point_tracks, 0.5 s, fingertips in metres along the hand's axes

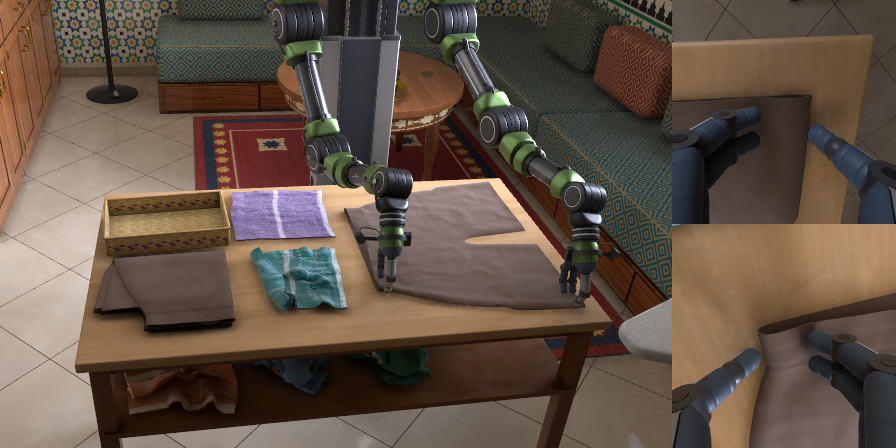R 122 134 1739, -5 85 52, -5 -52 85, 39, tips 0 -29 146, 12 28 147, -12 28 147. L 563 168 1725, -5 85 52, 5 52 -85, 40, tips 0 29 145, 12 -27 146, -12 -27 146. Base. Camera 1036, 5 -85 -52
0: (390.4, 236.6, 1.676)
1: (387.0, 286.2, 1.713)
2: (384.4, 271.6, 1.764)
3 thumb: (0.000, -0.029, 0.146)
4 index: (0.012, 0.028, 0.147)
5 middle: (-0.012, 0.028, 0.147)
10: (583.4, 251.6, 1.663)
11: (576.0, 301.3, 1.700)
12: (567.8, 286.2, 1.751)
13 thumb: (0.000, 0.029, 0.145)
14 index: (0.012, -0.027, 0.146)
15 middle: (-0.012, -0.027, 0.146)
base: (0.000, 0.000, 0.000)

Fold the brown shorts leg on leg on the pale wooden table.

0: (390.1, 240.2, 1.681)
1: (386.8, 289.6, 1.718)
2: (384.2, 274.8, 1.769)
4 index: (0.012, 0.028, 0.146)
5 middle: (-0.012, 0.028, 0.146)
10: (582.5, 255.3, 1.669)
11: (575.1, 304.8, 1.705)
12: (566.9, 289.5, 1.756)
13 thumb: (0.000, 0.030, 0.145)
14 index: (0.012, -0.028, 0.146)
15 middle: (-0.012, -0.028, 0.146)
